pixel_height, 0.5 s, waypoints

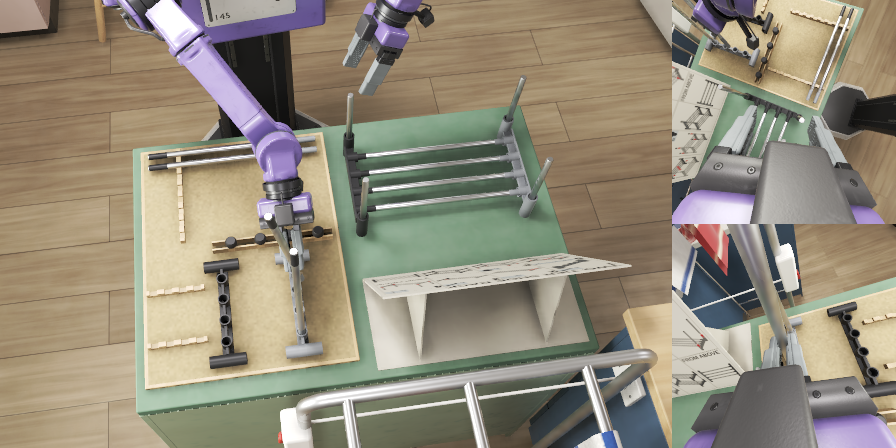R -68 1187 558, 14 62 -77, -99 10 -10, 11. L 52 1053 883, -40 86 -31, -34 17 92, 74. Base. Camera 1357, 1 88 47, 100 -1 0

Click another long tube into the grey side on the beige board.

R295281161483488510489 L359073304500500500500 B500500500
